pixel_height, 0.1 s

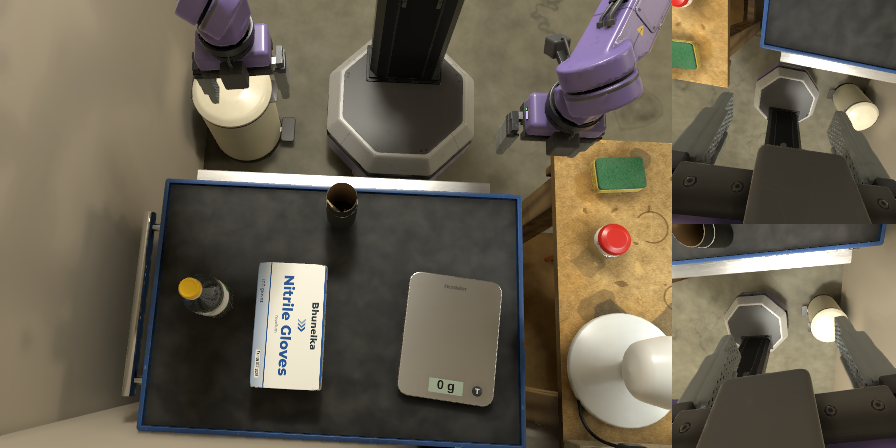R -131 797 381, 5 100 -7, -100 5 -5, 94. L 292 812 299, 0 100 0, -100 0 5, 94. Camera 1080, 0 98 22, 100 0 0

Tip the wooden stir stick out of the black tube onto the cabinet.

R263116263486485491500 L536144268
